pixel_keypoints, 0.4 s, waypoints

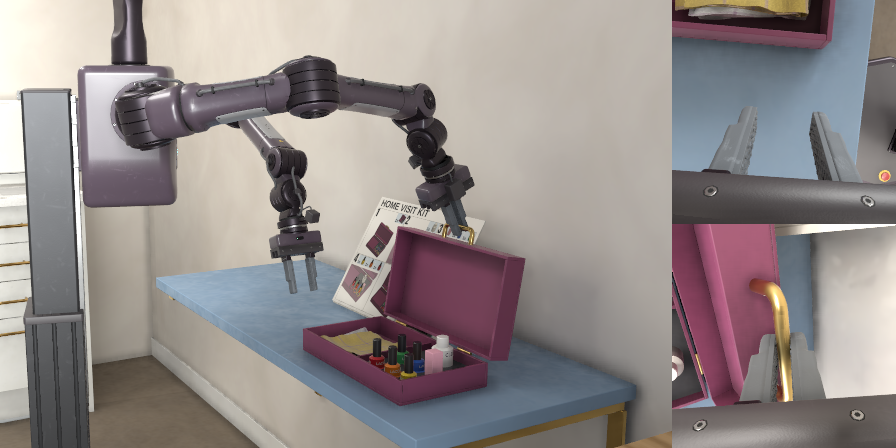R 256 7 1846, 36 86 37, 79 -49 37, 9. L -73 140 1987, 17 98 -12, -87 9 -49, 40. Base. Camera 607, 0 -98 -18

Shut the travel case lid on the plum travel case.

R580421483590505481599499480 L458514500 B500500500
